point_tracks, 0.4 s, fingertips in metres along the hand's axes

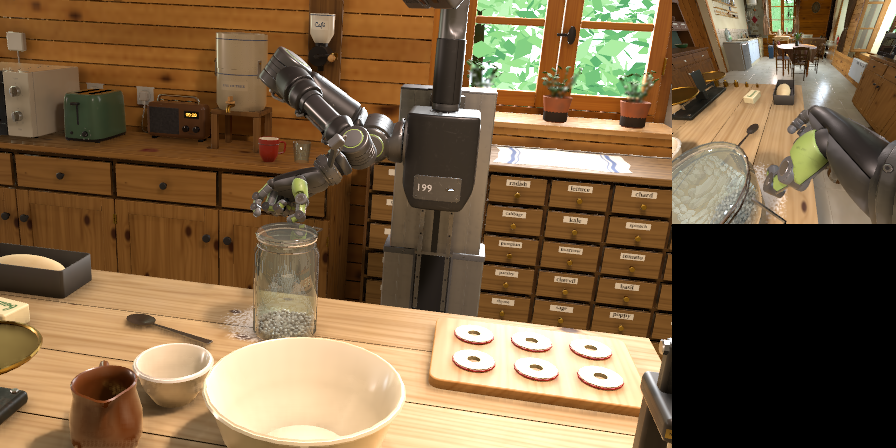R -119 -12 1284, -32 88 -35, -90 -16 41, 41, tips 17 12 105, 17 88 104, 6 50 71, -12 47 64, -26 44 58. Camera 558, 5 -95 -29
0: (294.0, 163.1, 1.326)
1: (286.2, 219.4, 1.271)
2: (258.7, 214.3, 1.296)
3 thumb: (0.017, 0.012, 0.105)
4 index: (0.017, 0.088, 0.104)
5 middle: (0.006, 0.050, 0.071)
6 ring: (-0.012, 0.047, 0.064)
7 little: (-0.026, 0.044, 0.058)

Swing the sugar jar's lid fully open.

0: (291.1, 179.1, 1.329)
1: (281.1, 228.9, 1.253)
2: (252.6, 223.8, 1.276)
3 thumb: (0.017, 0.012, 0.104)
4 index: (0.018, 0.088, 0.105)
5 middle: (0.006, 0.051, 0.070)
7 little: (-0.026, 0.044, 0.057)
